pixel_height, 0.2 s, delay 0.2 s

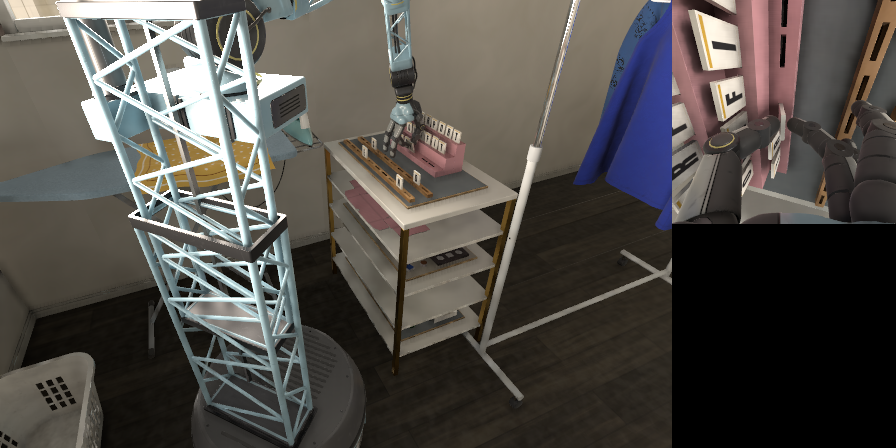R 270 627 1473, 18 98 11, -91 21 -36, 8, tips 0 -18 175, 30 96 175, 0 14 178, -30 96 176. Base. Camera 709, -2 57 82, 100 4 0

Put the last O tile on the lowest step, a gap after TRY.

R408136108499500501504t500497500i500507497m500504500r500507497 B500500500
